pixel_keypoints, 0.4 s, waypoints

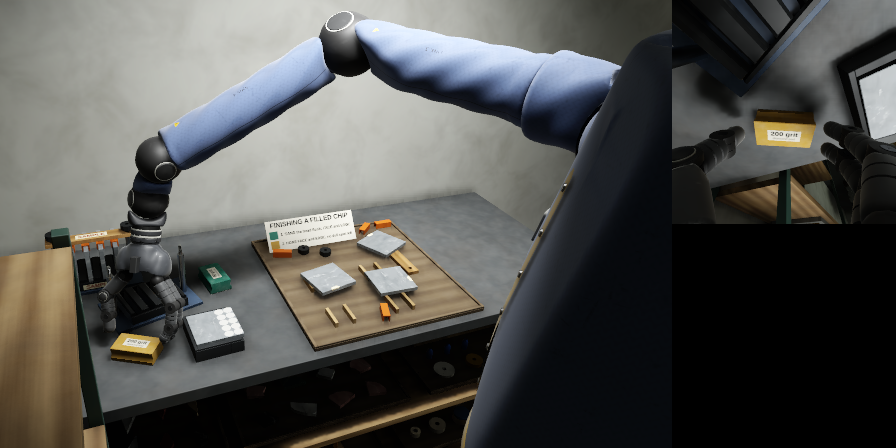R -404 212 1165, -11 99 10, 99 11 -9, 102, tips 0 -63 176, 15 61 178, -15 61 178. Camera 1654, 5 -88 -46

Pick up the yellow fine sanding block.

R307588502274667503333680502t500499500i500501500m500501500
